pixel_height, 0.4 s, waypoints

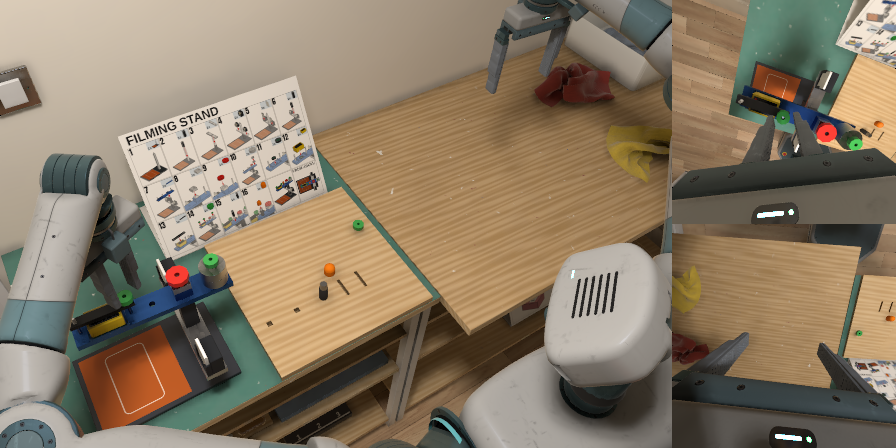R 399 775 1062, 0 100 0, -90 0 -44, 128. L -335 847 564, 0 100 0, 53 0 85, 35. Camera 1123, 1 76 64, 100 -2 0

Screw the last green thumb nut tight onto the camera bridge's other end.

R518076348500500500500 L160252311500445500500
